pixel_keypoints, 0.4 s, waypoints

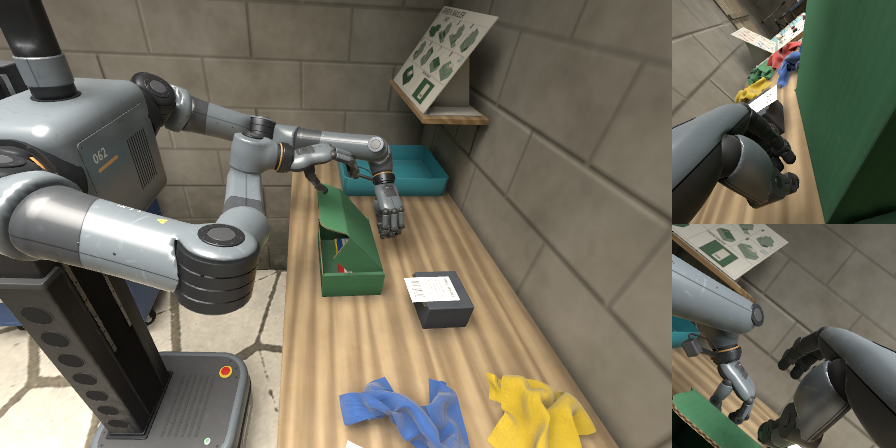R 2 -110 807, 52 57 63, 80 -58 -14, 64, tips 17 7 123, 27 87 125, 6 87 124, -16 87 121. L 137 22 962, -1 90 44, -28 -42 86, 10, tips 17 -34 123, 25 -60 125, 6 -60 125, -14 -61 121. Base. Camera 662, 5 -80 -59

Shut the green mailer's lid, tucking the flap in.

R471383507484451507514419505t500500500i500500500m500500500r500500500 L547462506541514509546523501t500500500i500499500m500499500r500500500 B500500500
